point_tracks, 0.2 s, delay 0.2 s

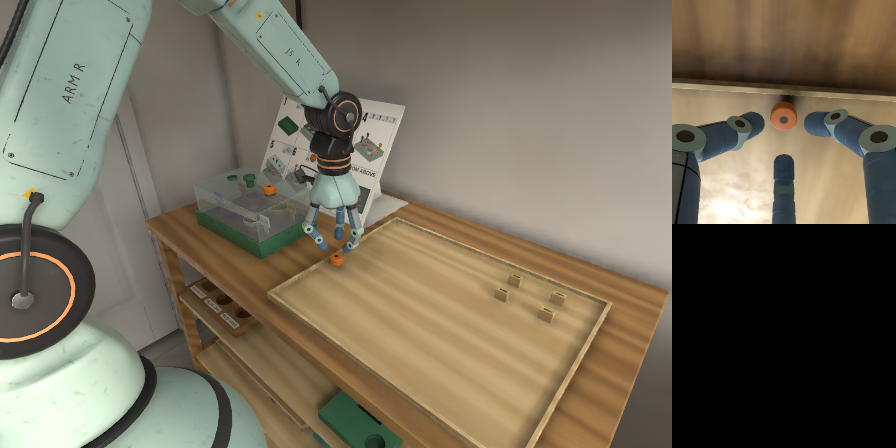R 0 33 771, 2 87 49, 95 -18 27, 37, tips 0 -26 146, 23 13 146, -23 13 147. Base. Camera 474, -3 -87 -49
0: (333.6, 183.8, 0.712)
1: (321.2, 242.5, 0.763)
2: (348.4, 237.1, 0.779)
3: (0.000, -0.026, 0.146)
4: (0.023, 0.013, 0.146)
5: (-0.023, 0.013, 0.147)
base: (0.000, 0.000, 0.000)

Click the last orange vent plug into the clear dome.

0: (333.6, 188.5, 0.716)
1: (321.5, 246.6, 0.767)
2: (348.6, 241.1, 0.782)
